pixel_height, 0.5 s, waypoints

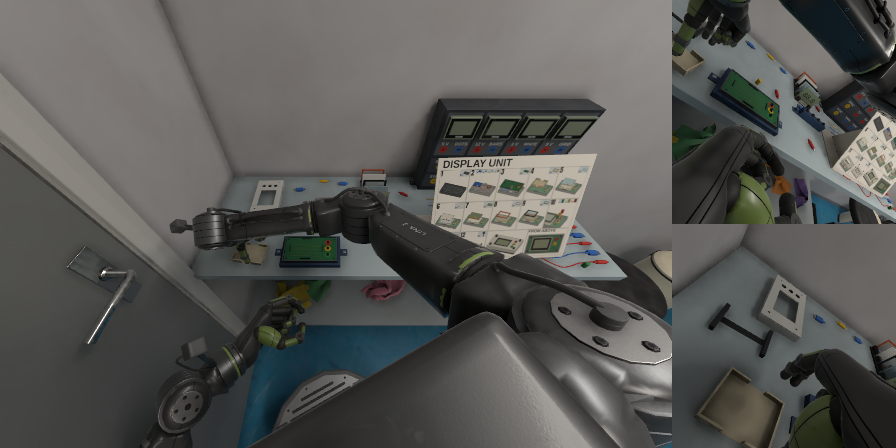R -238 540 381, 0 100 0, 15 0 99, 84, tips 15 -3 124, 23 96 125, 6 96 125, -10 40 66, -22 39 60. L -59 480 156, 97 19 15, 20 -25 -95, 10, tips 17 -29 106, 18 -65 108, 6 -43 74, -10 -40 66, -21 -39 60. Base. Head -25 49. Camera 596, 0 76 65, 100 0 0

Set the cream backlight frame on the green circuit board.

R257251017501501500500t500500500i500500500m500500500r500500500l500500500 L306317116500500500501t500500500i500500500m500500500r500500500l500500500 B500500500 E501500
